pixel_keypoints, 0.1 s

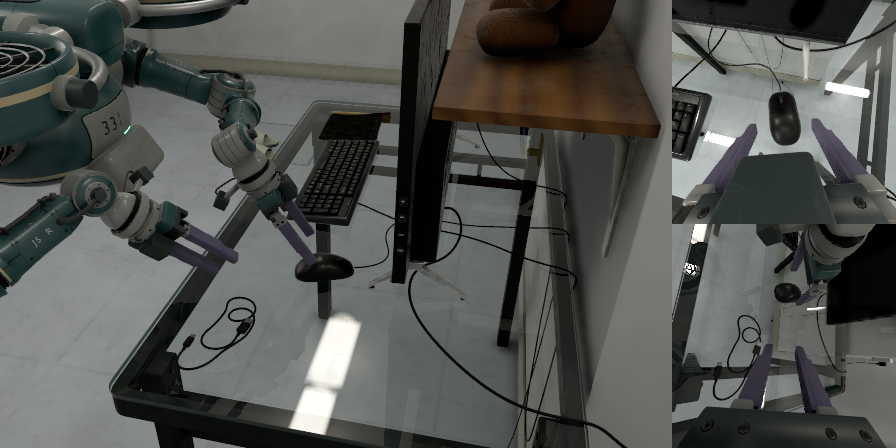R -176 57 987, 64 43 64, 77 -42 -49, 32. L -49 35 1155, 51 71 49, 7 53 -84, 80. Camera 713, -1 -85 -53

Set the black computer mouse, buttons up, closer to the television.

R321504500373564500396544500 L435455499473551500471505499
